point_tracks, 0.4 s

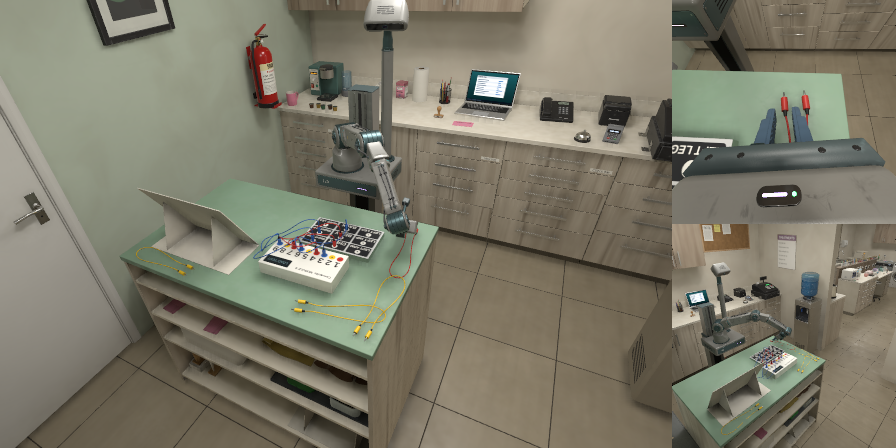R 278 15 1579, 29 9 95, 94 15 -30, 22. Base. Camera 996, -6 -81 -58
0: (400.2, 224.1, 1.465)
1: (399.0, 225.9, 1.586)
2: (409.5, 227.5, 1.573)
base: (0.000, 0.000, 0.000)

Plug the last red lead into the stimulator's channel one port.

0: (401.8, 224.5, 1.499)
1: (400.5, 226.2, 1.620)
2: (410.8, 227.8, 1.607)
